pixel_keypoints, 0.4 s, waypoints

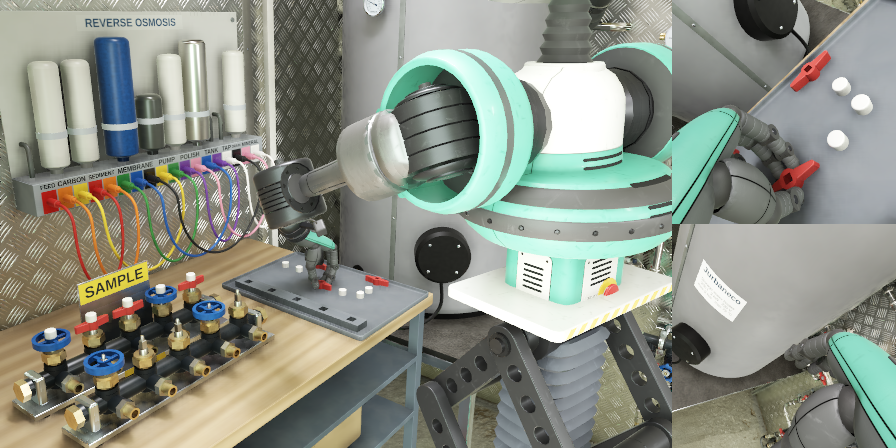R 448 -302 1241, -1 95 31, -13 -31 94, 96, tips 15 -12 123, 21 106 124, 4 106 125, -13 107 122, -28 104 102. L -34 129 1407, -1 95 32, -70 22 -68, 13, tips 15 -32 125, 24 -61 125, 6 -60 125, -10 -40 65, -21 -39 59. Base. Camera 597, 1 -95 -32

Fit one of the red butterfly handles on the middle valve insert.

R731177500737276500710269500 L483497492480575495485571489t501488496i499506498m499505498r500500496l501500497 B500499500
